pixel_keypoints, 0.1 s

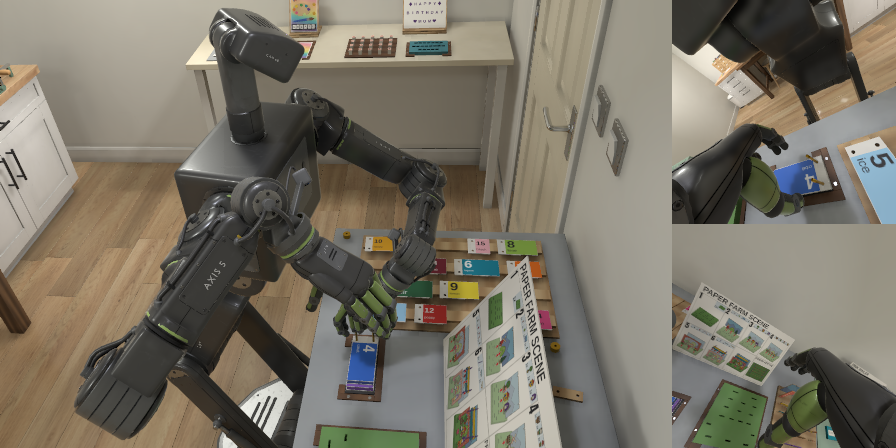R 20 128 875, 7 78 63, 95 13 -27, 96, tips 15 -12 123, 21 106 124, 4 106 125, -13 107 122, -28 104 102. L 60 218 1281, 7 79 61, 99 -13 6, 65, tips 15 -7 124, 24 -87 126, 6 -87 126, -10 -40 66, -21 -39 59. Base. Camera 1069, -7 -78 -63

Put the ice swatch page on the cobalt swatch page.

R508538500476619500551640500 L528579513546631517513647507t500500500i500500500m500499500r500500500l500500500 B500500500
